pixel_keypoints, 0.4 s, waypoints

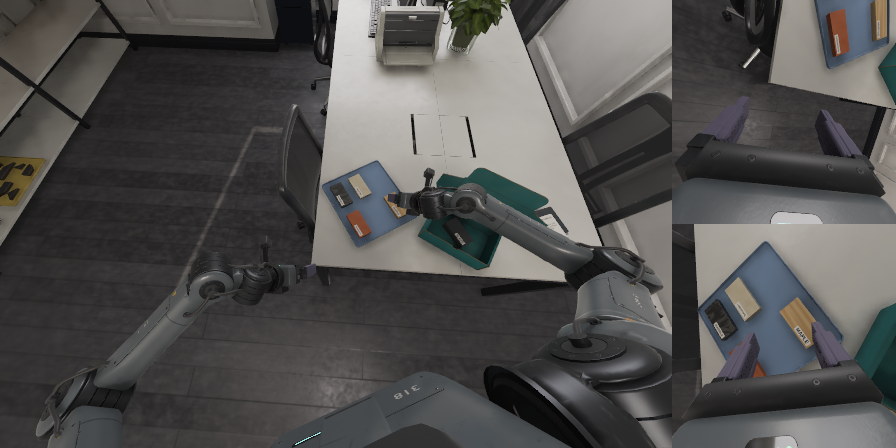R 236 -92 805, -15 -19 97, 99 4 16, 74. L -118 136 679, 31 3 95, 95 -6 -31, 94. Base. Camera 854, 0 -37 -93

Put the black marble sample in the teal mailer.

R538442538513448531536438532 L438576500478565500444565500 B500500500
